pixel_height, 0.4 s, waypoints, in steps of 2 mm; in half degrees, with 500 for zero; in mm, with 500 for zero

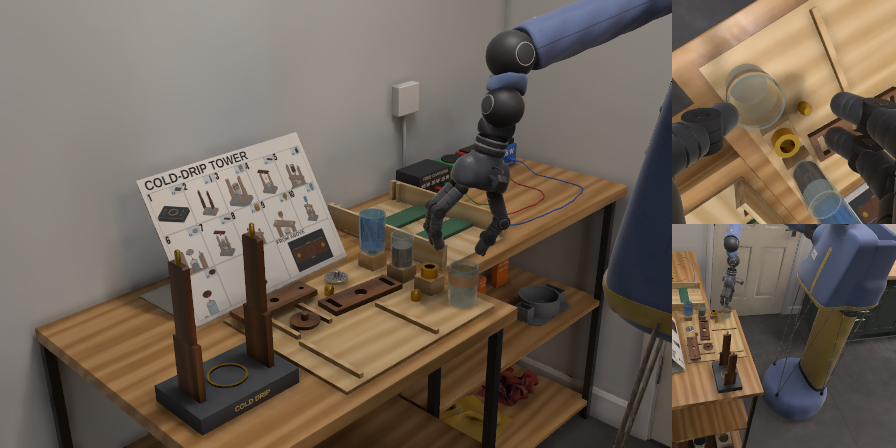R 223 635 1395, -27 96 -10, -94 -28 -18, 70, tips 0 -47 176, 15 45 178, -15 45 178. Camera 1560, -1 39 92, 100 2 0

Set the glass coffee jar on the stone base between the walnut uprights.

R465249451506495495501t500500500i500500500m500500500
